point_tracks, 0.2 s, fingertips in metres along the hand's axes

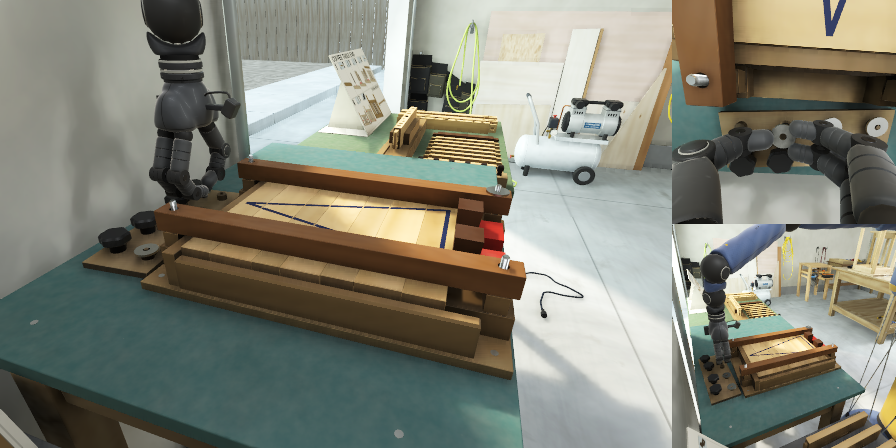R -227 -55 651, -2 89 46, -32 43 -85, 16, tips 0 -24 159, 15 15 160, -15 16 160. Base. Camera 310, 1 -89 -46
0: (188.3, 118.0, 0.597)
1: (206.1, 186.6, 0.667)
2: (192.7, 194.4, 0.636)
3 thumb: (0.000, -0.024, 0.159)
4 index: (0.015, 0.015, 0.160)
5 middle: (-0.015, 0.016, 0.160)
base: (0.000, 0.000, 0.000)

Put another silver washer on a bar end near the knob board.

0: (198.1, 94.8, 0.589)
1: (212.8, 167.9, 0.653)
2: (205.1, 172.0, 0.635)
3 thumb: (0.000, -0.021, 0.157)
4 index: (0.015, 0.013, 0.159)
5 middle: (-0.015, 0.014, 0.159)
